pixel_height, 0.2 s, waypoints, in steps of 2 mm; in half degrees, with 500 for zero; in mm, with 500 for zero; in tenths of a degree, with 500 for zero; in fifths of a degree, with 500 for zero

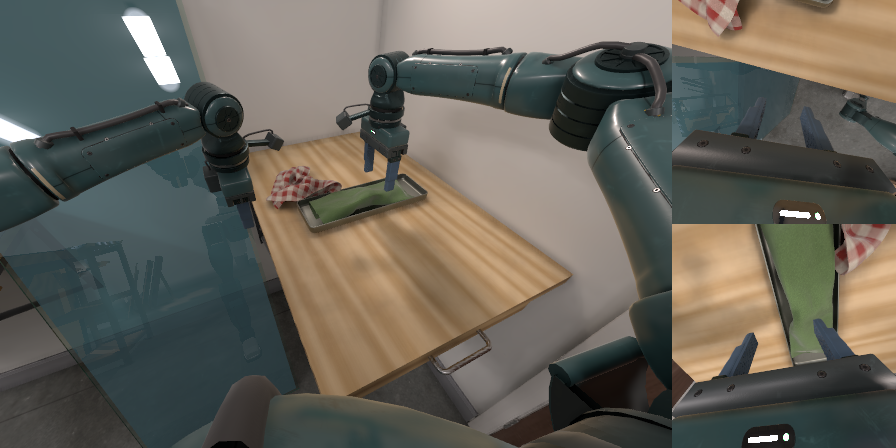R 98 319 522, 1 100 0, -42 1 91, 79. L -184 335 410, -6 99 12, 41 13 -90, 49. Base. Head -16 42. Camera 1251, 0 67 74, 100 0 0

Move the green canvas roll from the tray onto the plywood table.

R374176461500500500497 B500500500
